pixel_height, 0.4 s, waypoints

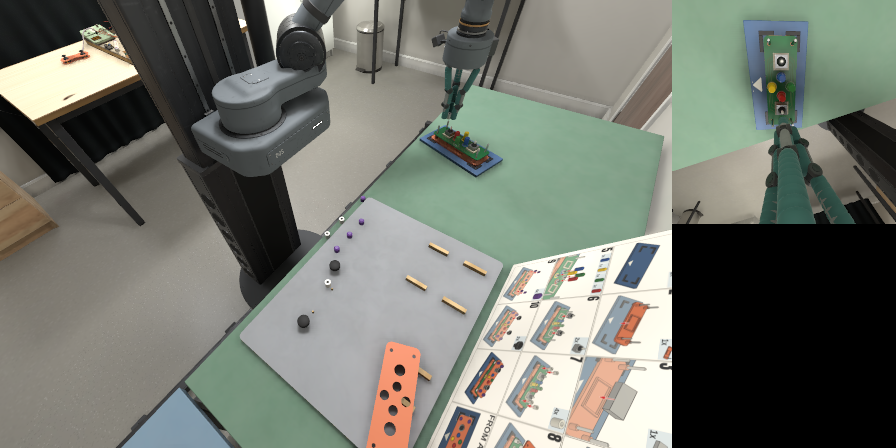R 288 476 757, -1 100 -1, -23 -1 -97, 11. Base. Camera 572, -4 78 62, 100 5 0

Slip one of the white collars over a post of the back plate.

R449113081501500499495 B500500500
